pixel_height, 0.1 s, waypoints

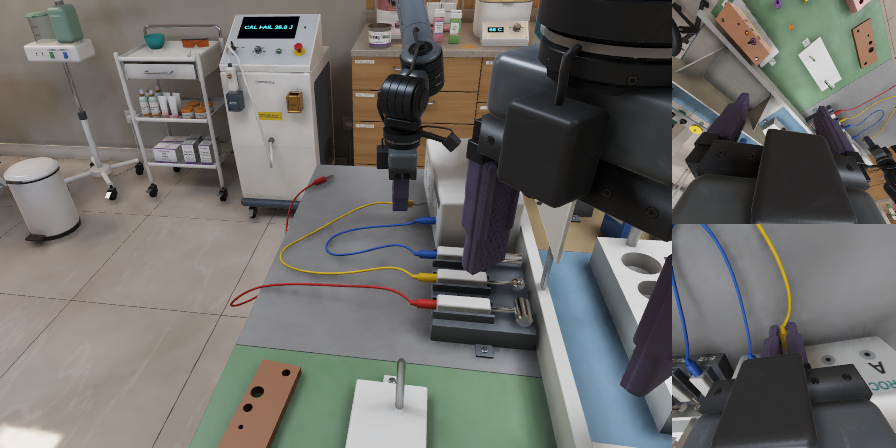R 105 490 813, 0 100 0, 6 0 100, 13. L 111 181 196, 0 100 0, -51 0 86, 94. Base. Camera 540, -2 55 83, 100 4 0

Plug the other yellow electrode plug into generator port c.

R402201050500498500494 B500500500
